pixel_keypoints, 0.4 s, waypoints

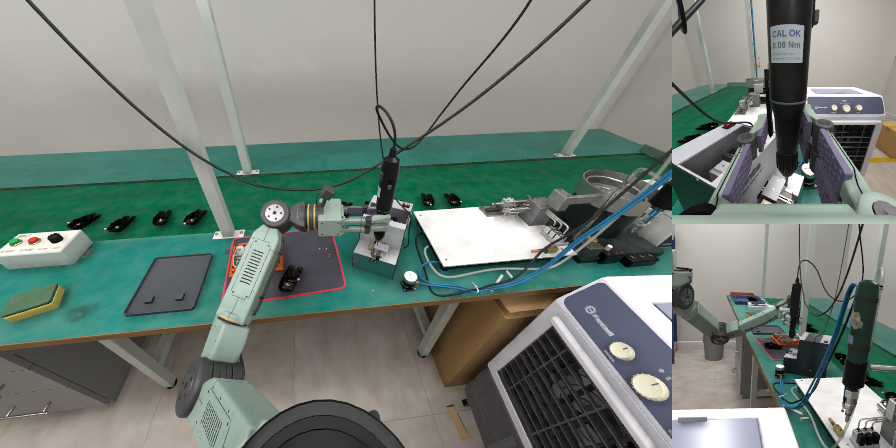R 106 -17 598, 100 -1 1, 2 66 -75, 34. Base. Camera 544, 0 -75 -66

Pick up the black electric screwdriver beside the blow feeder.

R493489499541475507545501493 B500500500
